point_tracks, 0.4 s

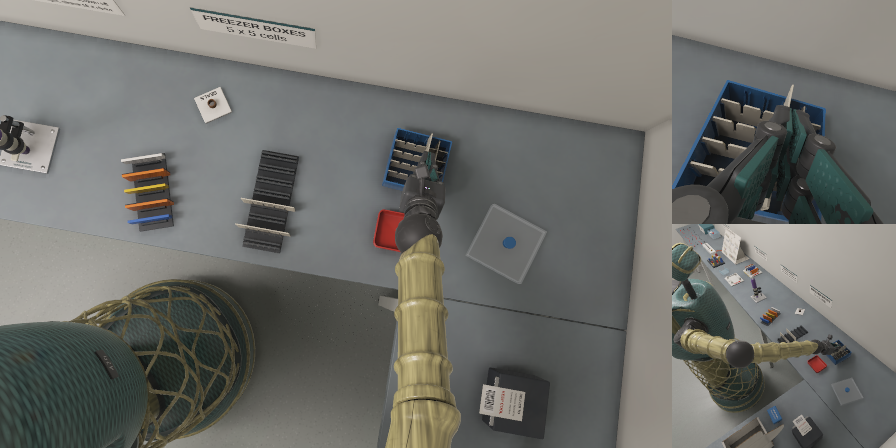R 198 -130 1036, 20 -67 72, 97 26 -3, 1. Camera 1907, 1 -13 -99
0: (421.3, 198.3, 0.950)
1: (420.2, 163.0, 1.037)
2: (429.4, 165.4, 1.036)

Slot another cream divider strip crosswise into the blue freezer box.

0: (419.0, 201.7, 0.976)
1: (418.3, 166.7, 1.062)
2: (426.9, 168.9, 1.062)
